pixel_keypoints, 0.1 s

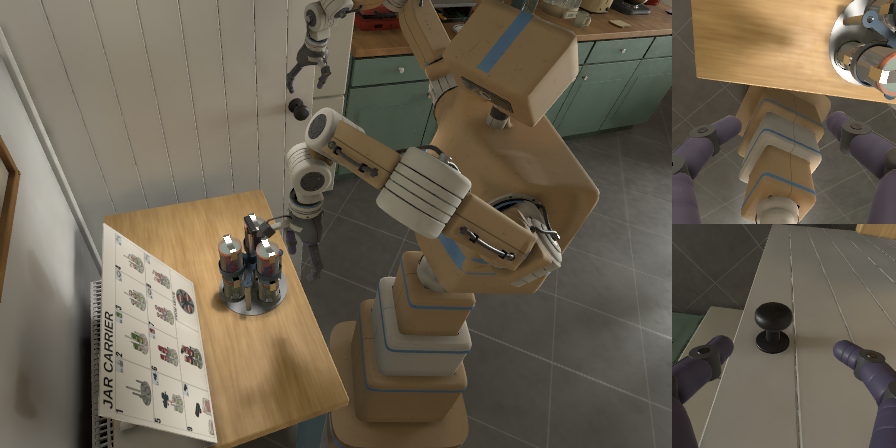R -89 -410 1282, -22 50 84, -88 27 -39, 75, tips 0 -46 146, 0 45 147. L -69 76 870, -10 71 70, -53 -63 57, 63, tips 0 40 146, 0 -40 147. Base. Camera 955, 10 -71 -70

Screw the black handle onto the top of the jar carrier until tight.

R477246503482293501456299504t500499500i500501500 L468492499456536497474575501t500500500i500500500 B500500500
